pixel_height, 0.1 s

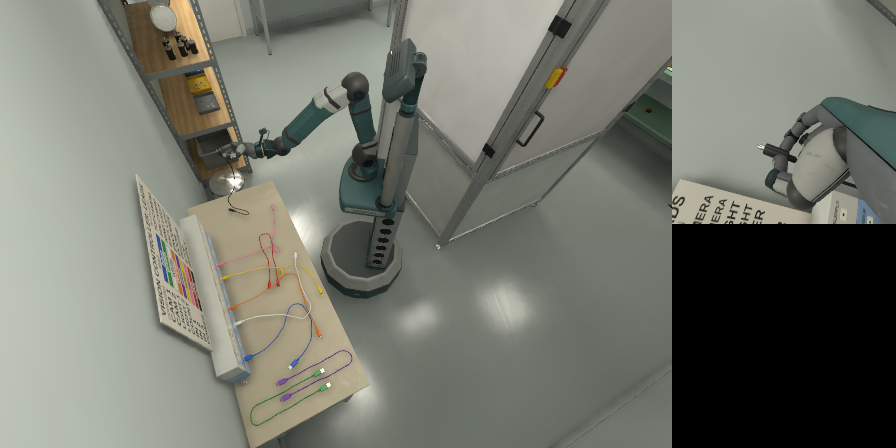R -429 839 835, -65 -17 -74, -75 26 61, 0, tips 19 37 106, 20 59 108, 7 45 63. Base. Camera 1283, 1 84 54, 100 -1 0

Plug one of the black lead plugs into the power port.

R228164418503495488499t500510495i501491496m500500500 B500500500
